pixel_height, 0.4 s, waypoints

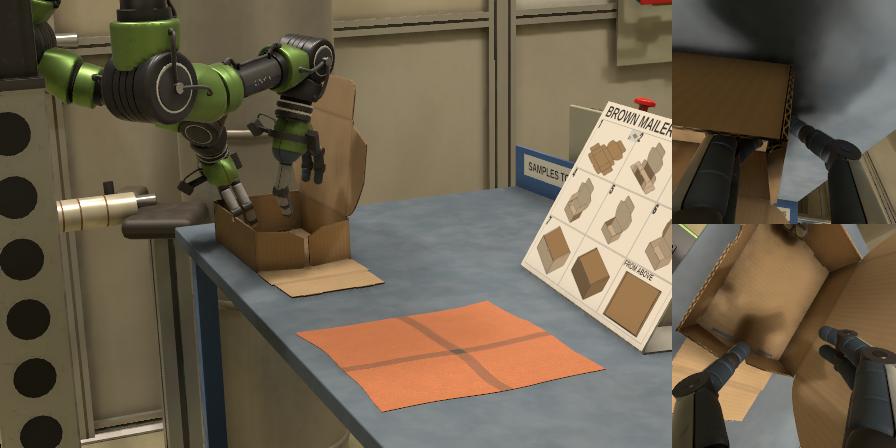R -78 413 1858, 5 89 45, 44 -42 79, 77, tips 0 -48 146, 12 46 147, -12 47 147. L -192 511 2030, 34 94 6, -36 7 93, 4, tips 0 10 144, 12 -11 144, -12 -11 145. Base. Camera 536, -1 25 97, 100 4 0

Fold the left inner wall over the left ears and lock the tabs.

R299188121502476492483t500511500i500492500m500491500 L243224025500500500496t500485493i500512494m500513494 B500500500
